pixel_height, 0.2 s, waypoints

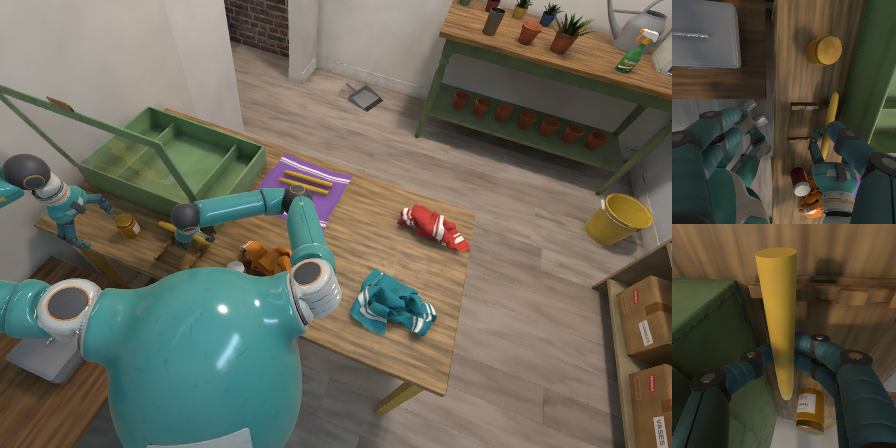R -382 965 611, -27 90 34, -35 24 -91, 15, tips 0 -17 145, 12 14 146, -12 16 147. L -552 787 510, 5 99 13, 35 -14 92, 84, tips 0 52 146, 12 -50 147, -12 -50 147. Base. Camera 1021, 8 81 58, 100 -9 0

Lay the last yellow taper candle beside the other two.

R188233075500500501485t500512495i500491497m500490497 L094225233500500500499t500500500i500500500m500500500 B500500500
